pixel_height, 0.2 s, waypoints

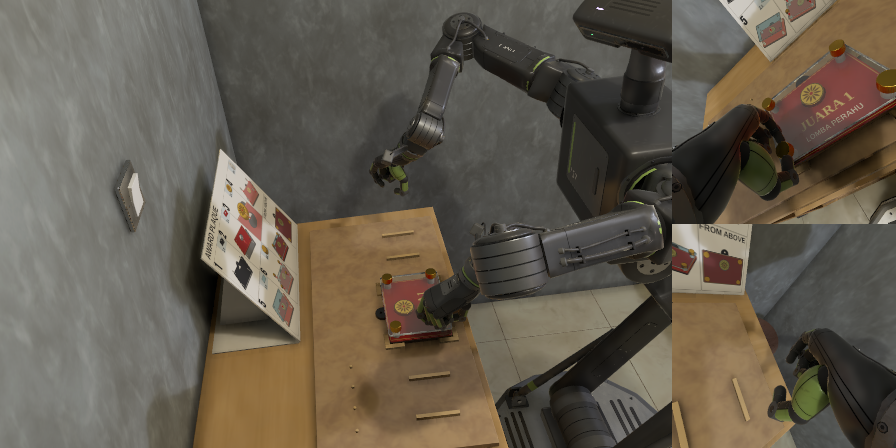R 35 862 1276, -1 100 0, -68 -1 73, 21, tips 17 22 106, 17 72 108, 7 43 74, -10 41 65, -21 39 60. L 112 950 901, 0 100 -1, 100 0 4, 9, tips 19 -30 106, 19 -63 108, 6 -45 63, -10 -43 56, -22 -42 51. Base. Camera 992, -7 59 80, 99 11 0

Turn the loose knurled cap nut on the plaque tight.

R389190130t500500500i500500500m500500499r500500500l500500500 L442324040501517499491t500481490i503520488m500500500r500500500l501500500 B500500500
